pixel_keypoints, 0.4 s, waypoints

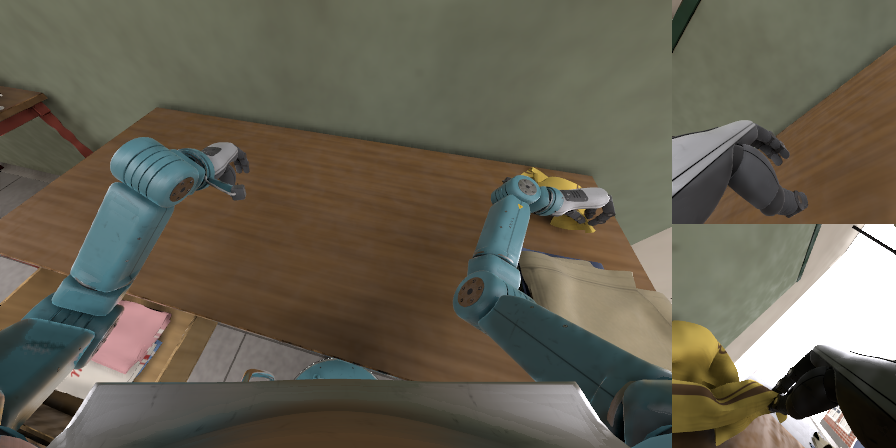R 615 -16 549, 70 49 52, 70 -32 -64, 0, tips 15 37 126, 22 52 126, 1 51 125. L -217 -98 510, 0 34 94, 0 94 -34, 50, tips 15 -14 125, 21 -80 125, 5 -80 125. Base. Head 0 55. Camera 1314, 0 -57 -82

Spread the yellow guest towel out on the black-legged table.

R744434451743477466755472467t505543477i496472485m504488493 L378382500402457498407413502i500500500m500500500 B500500500
